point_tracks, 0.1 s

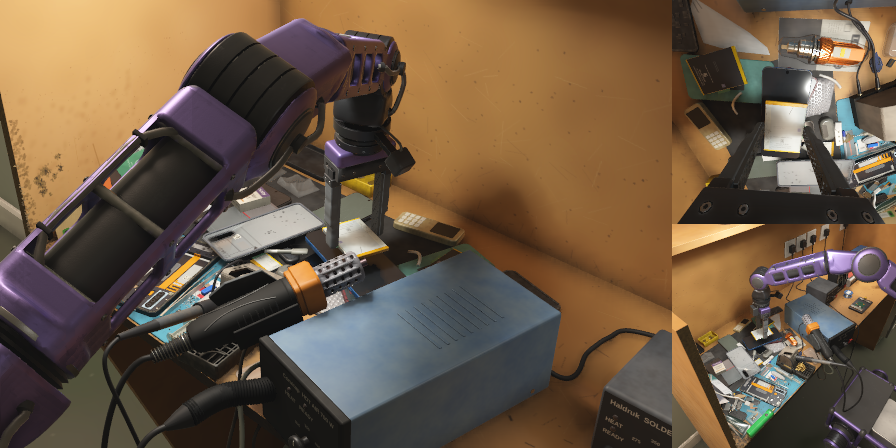R 25 10 1173, -4 81 59, -88 25 -40, 56. Camera 1493, 1 -84 -54
0: (358.4, 152.7, 1.103)
1: (378.6, 223.4, 1.188)
2: (328.1, 237.8, 1.158)

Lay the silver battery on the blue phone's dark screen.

0: (358.3, 155.1, 1.104)
1: (375.3, 226.4, 1.188)
2: (331.4, 239.1, 1.162)
